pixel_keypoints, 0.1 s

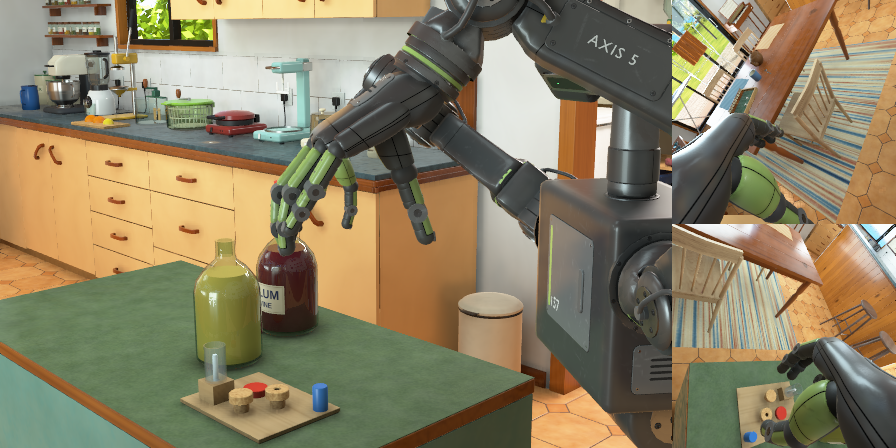R -21 -5 1336, 2 98 22, -100 4 -9, 57, tips 15 11 124, 24 83 125, 6 83 125, -10 40 66, -21 40 60. L 17 8 776, 2 97 22, 100 -4 9, 96, tips 15 12 123, 21 -106 124, 4 -106 125, -13 -107 122, -28 -104 102. Base. Camera 643, -2 -97 -22

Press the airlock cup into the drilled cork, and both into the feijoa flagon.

R463398524488516524441519524t500500500i500500500m500500500r499500500l500500500 L517299500586508500451516500 B500500500
